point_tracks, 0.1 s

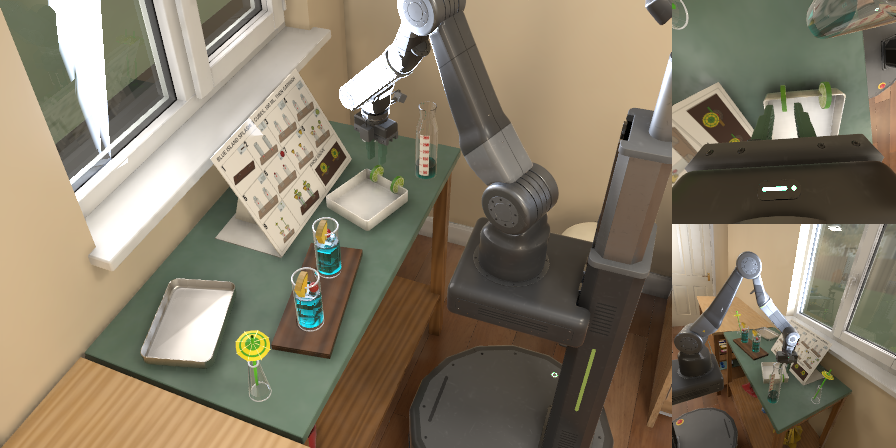R 107 -176 1867, 6 74 67, 71 44 -55, 28. Base. Camera 1220, -6 -74 -67
0: (374.6, 117.5, 1.786)
1: (368.9, 152.4, 1.880)
2: (382.6, 159.5, 1.853)
base: (0.000, 0.000, 0.000)

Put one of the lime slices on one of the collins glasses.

0: (374.4, 120.2, 1.792)
1: (369.2, 155.1, 1.885)
2: (382.0, 161.8, 1.859)
